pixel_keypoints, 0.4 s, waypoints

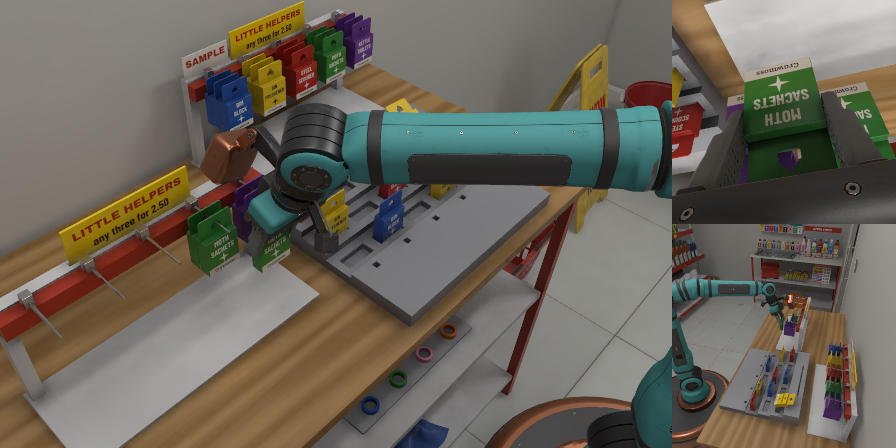R -92 16 971, -31 47 83, -69 48 -54, 57. Camera 854, 2 -74 -68

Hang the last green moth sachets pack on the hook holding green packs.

R423479470424522472385561474
